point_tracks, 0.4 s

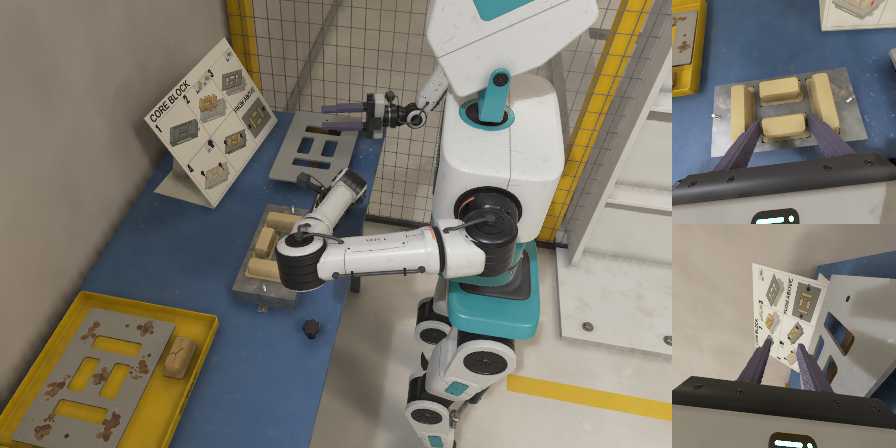R -30 -306 1670, -100 3 -3, 0 69 73, 47. L -103 51 1411, -51 51 69, 20 -71 67, 87. Base. Camera 1942, 0 -69 -73
0: (366.2, 115.8, 1.674)
1: (324.6, 107.1, 1.646)
2: (324.9, 126.3, 1.695)
10: (316.6, 218.4, 1.328)
11: (297.9, 228.3, 1.447)
12: (287.1, 260.6, 1.375)
base: (0.000, 0.000, 0.000)

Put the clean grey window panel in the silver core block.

0: (366.3, 115.8, 1.674)
1: (324.6, 107.1, 1.646)
2: (324.9, 126.3, 1.695)
10: (322.2, 212.5, 1.310)
11: (302.8, 223.0, 1.429)
12: (292.1, 255.5, 1.357)
